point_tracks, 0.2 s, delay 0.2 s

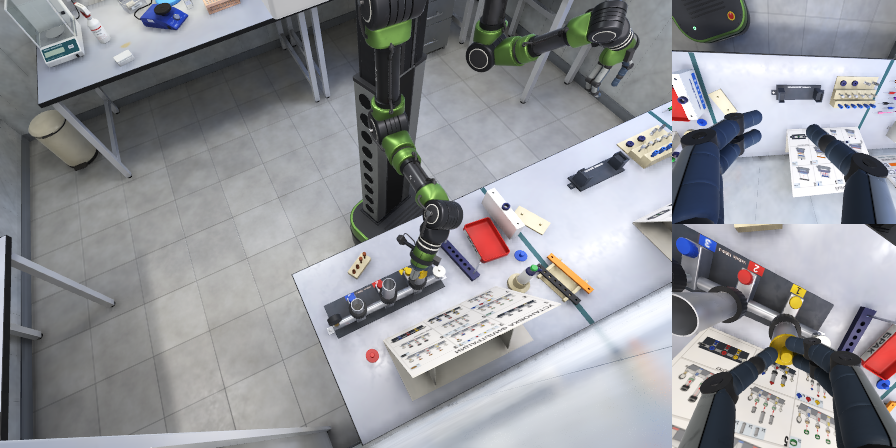R 247 136 1077, 10 47 88, 57 -75 34, 12, tips 0 -16 145, 12 10 146, -12 16 146. L 799 -408 1082, 27 55 79, 91 -42 -2, 48, tips 0 33 145, 12 -32 147, -12 -32 146. Base. Camera 1218, -10 -48 -87
0: (423.1, 252.6, 0.972)
1: (416.0, 273.1, 1.072)
2: (421.3, 264.6, 1.083)
3: (0.000, -0.016, 0.145)
4: (0.012, 0.010, 0.146)
5: (-0.012, 0.016, 0.146)
10: (618.0, 47.8, 0.988)
11: (614.9, 80.5, 1.082)
12: (593.7, 90.4, 1.083)
13: (0.000, 0.033, 0.145)
14: (0.012, -0.032, 0.147)
15: (-0.012, -0.032, 0.146)
base: (0.000, 0.000, 0.000)

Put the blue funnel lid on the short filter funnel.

0: (423.6, 250.0, 0.959)
1: (414.8, 273.7, 1.056)
2: (423.3, 260.0, 1.073)
3: (0.000, -0.024, 0.145)
4: (0.012, 0.023, 0.147)
5: (-0.012, 0.023, 0.146)
10: (617.9, 47.7, 0.988)
11: (614.9, 80.5, 1.081)
12: (593.7, 90.4, 1.083)
13: (0.000, 0.034, 0.145)
15: (-0.012, -0.033, 0.146)
